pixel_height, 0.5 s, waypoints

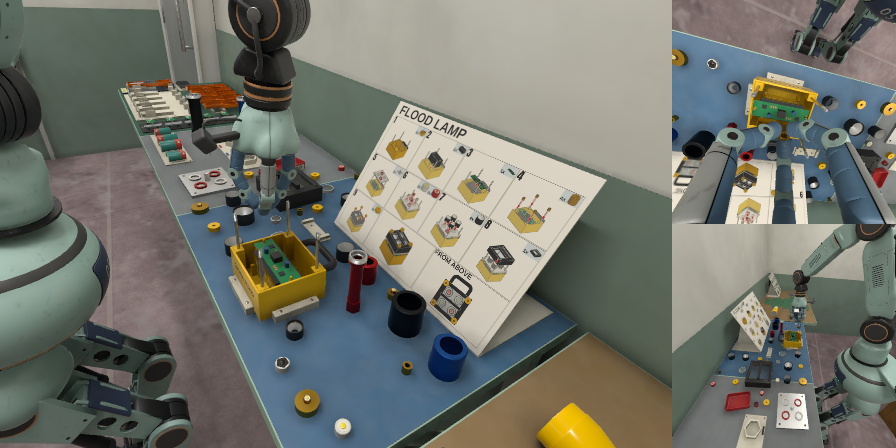R -95 277 489, -10 99 5, -25 -7 96, 8, tips 0 -12 146, 10 6 145, -11 6 146. Base. Camera 459, 3 53 84, 100 -5 0

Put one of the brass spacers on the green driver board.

R231191176501487501492t500508496i490494494m512493492 B500500500
